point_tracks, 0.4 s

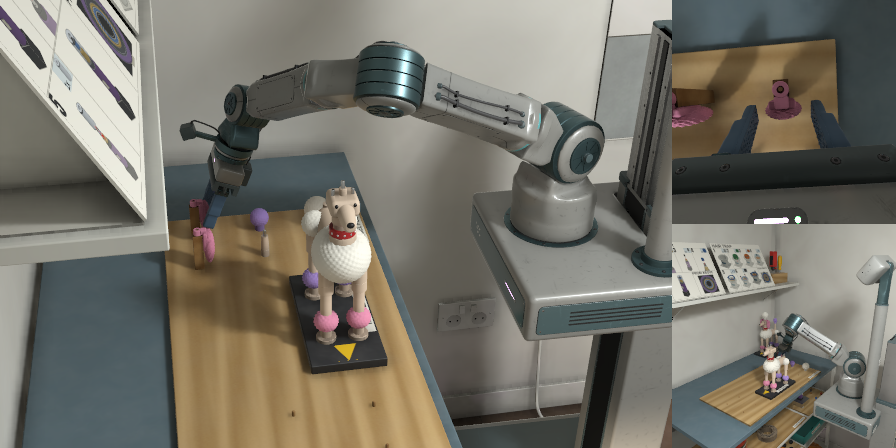R -235 -22 1880, -37 82 43, -18 -52 84, 55. Camera 1037, 0 -85 -53
0: (228.9, 155.8, 1.828)
1: (209.2, 221.8, 1.848)
2: (206.1, 201.0, 1.911)

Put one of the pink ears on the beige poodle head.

0: (228.2, 158.6, 1.831)
1: (208.5, 224.4, 1.851)
2: (205.4, 203.6, 1.914)
